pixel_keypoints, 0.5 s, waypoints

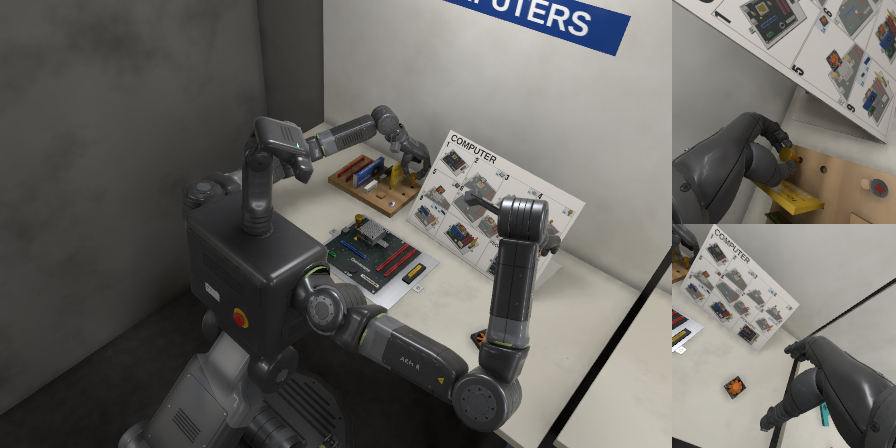R 361 74 1049, -1 72 69, 69 -50 53, 96, tips 15 -12 123, 21 106 124, 4 106 125, -13 107 122, -28 104 102. L 246 -156 1665, -1 72 69, -100 4 -5, 18, tips 15 -31 124, 23 -64 125, 6 -64 125, -10 -42 56, -22 -42 51. Base. Camera 1110, 1 -72 -69

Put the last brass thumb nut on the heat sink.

R695488500 L552402410544454413551450417t500488497i499505498m501506498r499499500l501501501
